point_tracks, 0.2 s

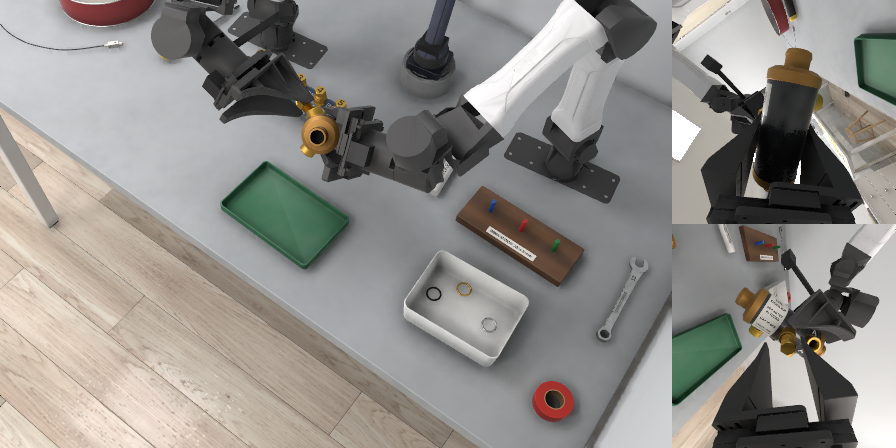R -52 -179 1087, 71 70 5, 40 -33 -86, 42. L -15 -143 1090, -86 -35 37, -24 92 30, 52. Camera 1836, 2 -52 -85
0: (241.8, 43.6, 1.080)
1: (292.5, 111.5, 1.113)
2: (307.4, 91.6, 1.060)
10: (397.1, 152.2, 1.046)
11: (319.0, 150.1, 1.101)
12: (330.7, 103.2, 1.079)

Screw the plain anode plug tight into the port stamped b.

0: (241.3, 47.2, 1.081)
1: (287.4, 118.8, 1.106)
2: (311.6, 91.6, 1.071)
10: (397.2, 152.2, 1.046)
11: (319.9, 147.0, 1.100)
12: (329.9, 106.6, 1.081)
